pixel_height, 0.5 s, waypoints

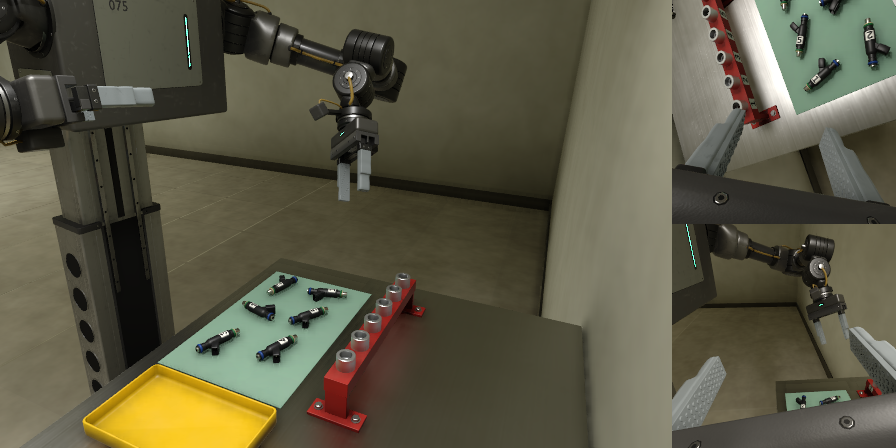R -276 74 587, 49 7 87, 85 -23 -47, 110. L 37 248 824, 0 83 -55, -42 50 76, 67. Camera 438, 1 36 93, 100 -2 0

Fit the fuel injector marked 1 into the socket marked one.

R110105363500500500500 L333232123547544473493
